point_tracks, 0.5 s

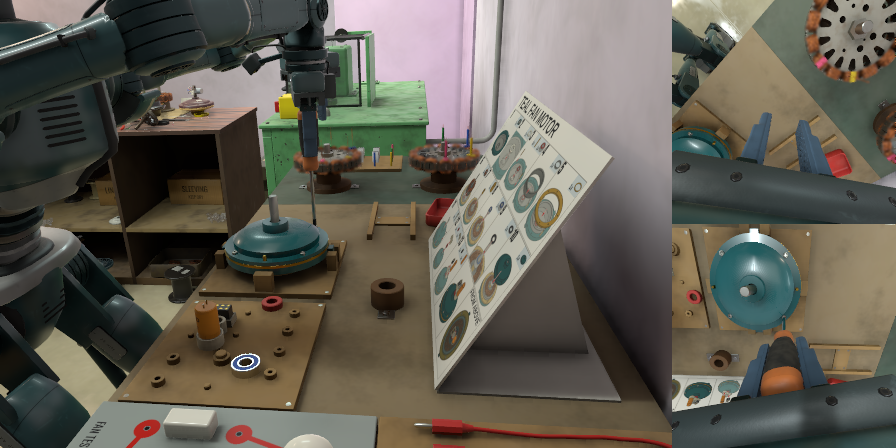R -43 -127 882, 3 93 36, -12 -36 93, 29. L -47 -222 1103, 5 93 36, 89 -21 41, 30. Base. Camera 386, -5 -93 -36
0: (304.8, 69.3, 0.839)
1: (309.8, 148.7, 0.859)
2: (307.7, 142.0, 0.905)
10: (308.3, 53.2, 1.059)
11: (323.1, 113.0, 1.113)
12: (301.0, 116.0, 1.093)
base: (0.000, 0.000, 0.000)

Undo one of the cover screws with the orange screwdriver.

0: (305.0, 66.3, 0.837)
1: (309.4, 143.9, 0.871)
2: (308.1, 141.1, 0.890)
10: (308.3, 53.1, 1.059)
11: (323.1, 112.9, 1.113)
12: (301.1, 115.9, 1.093)
